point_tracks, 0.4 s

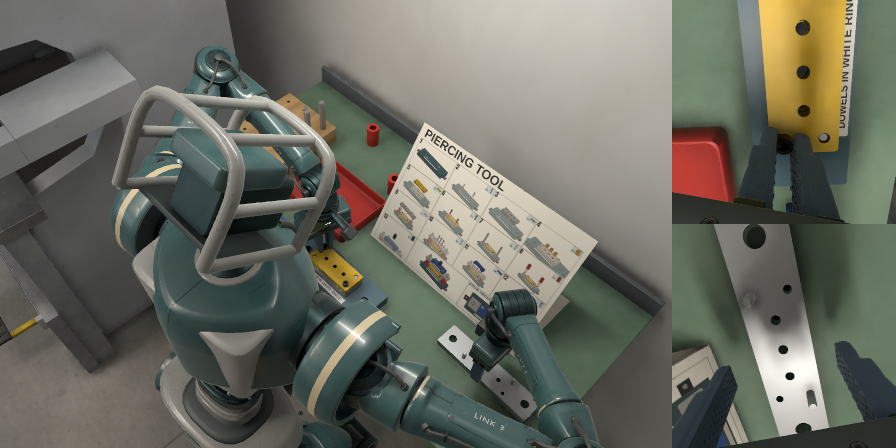R 300 266 1171, 3 60 80, -75 54 -38, 76. L -25 45 1330, 2 60 80, -89 37 -25, 12. Base. Camera 1160, -2 -60 -80
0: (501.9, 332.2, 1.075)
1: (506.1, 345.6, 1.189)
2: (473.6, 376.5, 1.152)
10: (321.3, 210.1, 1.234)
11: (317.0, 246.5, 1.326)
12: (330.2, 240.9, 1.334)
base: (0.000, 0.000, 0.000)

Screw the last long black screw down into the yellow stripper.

10: (321.3, 210.1, 1.234)
11: (319.1, 243.6, 1.330)
12: (328.2, 243.7, 1.330)
